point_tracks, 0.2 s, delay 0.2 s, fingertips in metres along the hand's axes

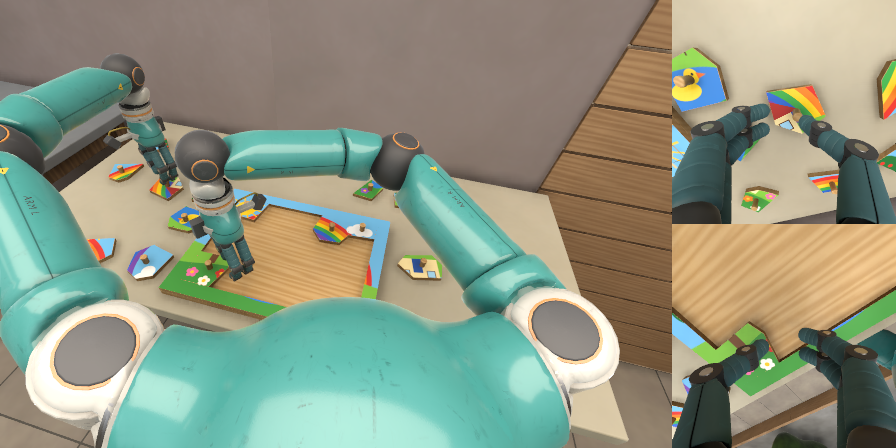R -197 72 620, -6 70 71, 66 56 -50, 31, tips 0 -25 145, 12 23 146, -12 24 146. L -427 -125 801, -6 71 70, -77 -48 43, 31, tips 0 25 145, 12 -23 147, -12 -23 147. Base. Camera 1325, 6 -71 -70
0: (218.5, 215.2, 0.535)
1: (224.3, 252.7, 0.633)
2: (237.9, 269.3, 0.608)
3 thumb: (0.000, -0.025, 0.145)
4 index: (0.012, 0.023, 0.146)
5 middle: (-0.012, 0.024, 0.146)
10: (142.9, 127.0, 0.717)
11: (154.8, 167.7, 0.812)
12: (166.0, 176.3, 0.790)
13 thumb: (0.000, 0.025, 0.145)
14 index: (0.012, -0.023, 0.147)
15 middle: (-0.012, -0.023, 0.147)
base: (0.000, 0.000, 0.000)

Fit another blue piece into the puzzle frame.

0: (218.1, 215.3, 0.536)
1: (224.0, 252.8, 0.633)
2: (237.5, 269.4, 0.608)
10: (142.3, 127.0, 0.717)
11: (154.3, 167.7, 0.812)
12: (165.5, 176.3, 0.791)
base: (0.002, 0.038, -0.024)
